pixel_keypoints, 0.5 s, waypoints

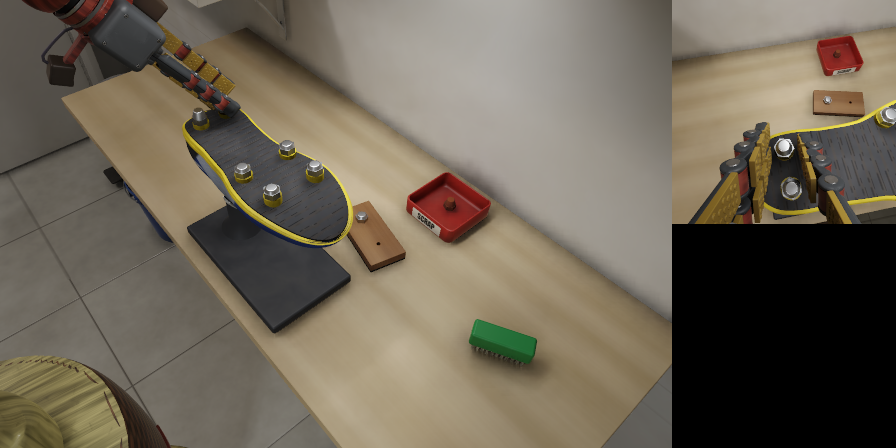R -150 -163 661, 51 31 80, 52 64 -57, 27. Camera 632, -1 -66 -75

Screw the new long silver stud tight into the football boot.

R317236481376300491392315510
